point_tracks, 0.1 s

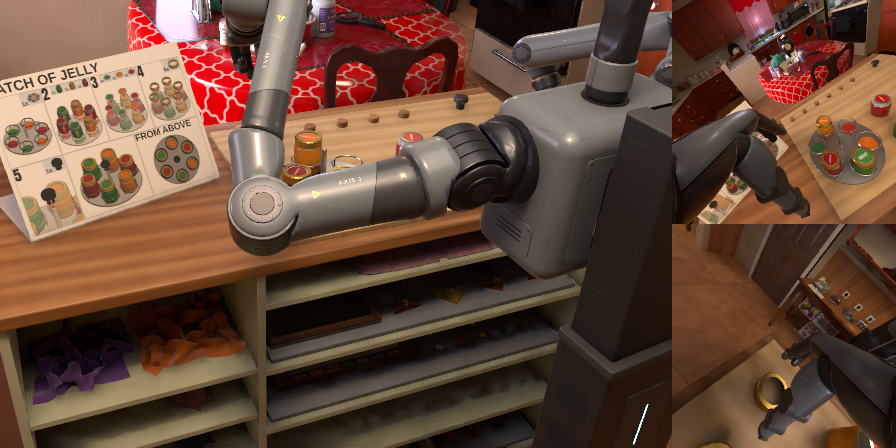R 513 -179 1819, -5 84 54, 60 46 -65, 94, tips 17 -8 123, 29 102 125, 6 102 125, -13 40 67. L -127 -248 1393, 13 80 59, 32 53 -79, 95, tips 17 9 123, 29 -102 125, 6 -103 125, -13 -41 67. Base. Camera 870, 4 -84 -54
0: (570.7, 96.0, 1.754)
1: (540.7, 135.1, 1.856)
2: (580.0, 154.6, 1.782)
3: (0.017, -0.008, 0.123)
4: (0.029, 0.102, 0.125)
5: (0.006, 0.102, 0.125)
6: (-0.013, 0.040, 0.067)
10: (249.3, 15.9, 1.322)
11: (271.0, 94.4, 1.348)
12: (254.8, 68.7, 1.438)
13: (0.017, 0.009, 0.123)
14: (0.029, -0.102, 0.125)
15: (0.006, -0.103, 0.125)
16: (-0.013, -0.041, 0.067)
base: (0.000, 0.000, 0.000)

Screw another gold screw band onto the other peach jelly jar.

0: (569.3, 99.9, 1.758)
1: (540.5, 139.2, 1.858)
2: (577.4, 157.7, 1.789)
3: (0.017, -0.002, 0.123)
4: (0.029, 0.098, 0.125)
5: (0.006, 0.097, 0.125)
6: (-0.013, 0.040, 0.066)
10: (249.2, 15.9, 1.322)
11: (270.9, 94.5, 1.347)
12: (254.6, 68.7, 1.438)
14: (0.029, -0.103, 0.125)
16: (-0.013, -0.040, 0.067)
